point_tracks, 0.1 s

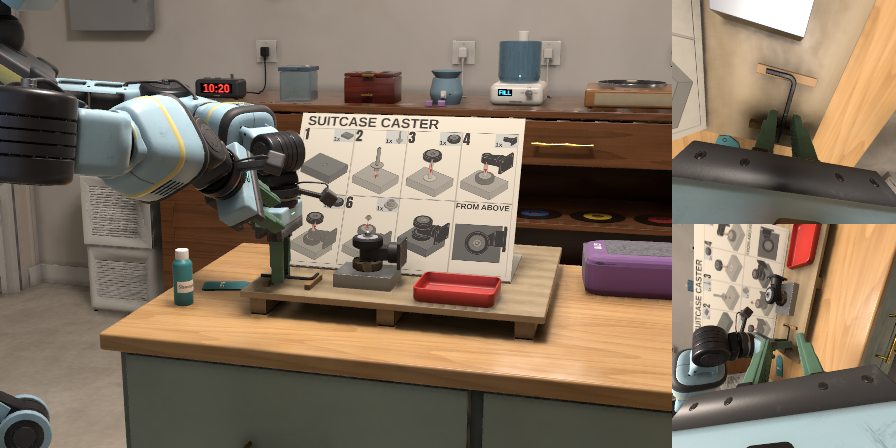R -93 -17 1353, 47 37 80, 20 84 -50, 34. L -94 85 1563, 1 97 22, -27 22 -94, 20. Base. Camera 1154, -1 -97 -23
0: (226.5, 178.7, 1.256)
1: (269.2, 196.5, 1.366)
2: (275.1, 227.2, 1.339)
10: (278.0, 203.8, 1.536)
11: (276.0, 275.7, 1.544)
12: (283.6, 269.5, 1.581)
base: (0.000, 0.000, 0.000)

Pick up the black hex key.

10: (278.0, 203.8, 1.536)
11: (277.9, 274.1, 1.553)
12: (281.7, 271.0, 1.572)
